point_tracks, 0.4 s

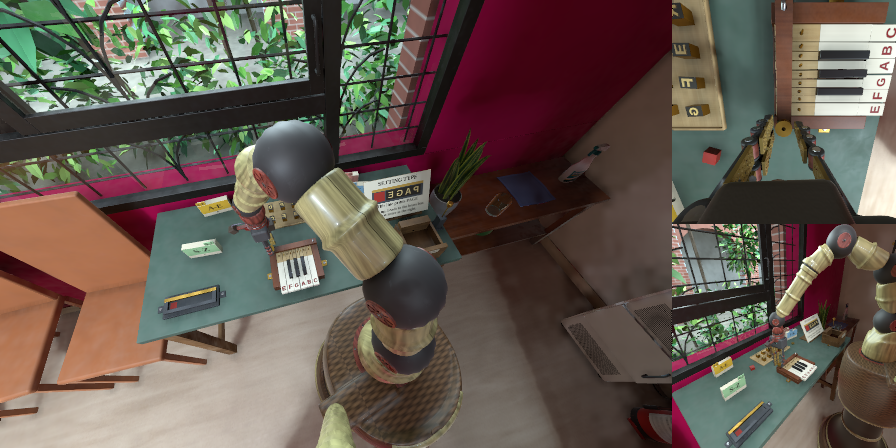R -255 89 929, 0 54 84, 30 80 -52, 33. Base. Camera 905, 0 -54 -84
0: (260.8, 230.1, 0.828)
1: (267.7, 240.4, 0.942)
2: (269.9, 252.2, 0.915)
base: (0.000, 0.000, 0.000)

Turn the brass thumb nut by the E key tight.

0: (260.8, 230.2, 0.828)
1: (262.7, 244.2, 0.933)
2: (275.0, 248.4, 0.924)
